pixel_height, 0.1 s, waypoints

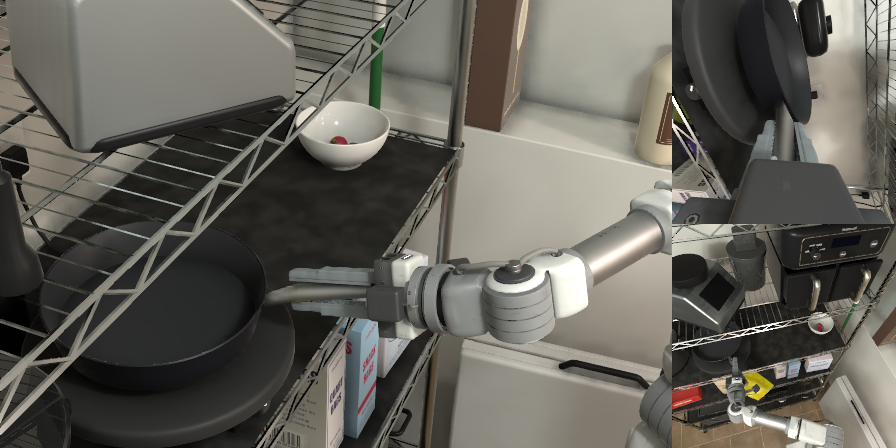R -23 653 840, -87 27 42, -9 -91 40, 21. Camera 801, 1 56 83, 100 -2 0

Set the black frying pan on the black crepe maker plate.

R306296137499500504480
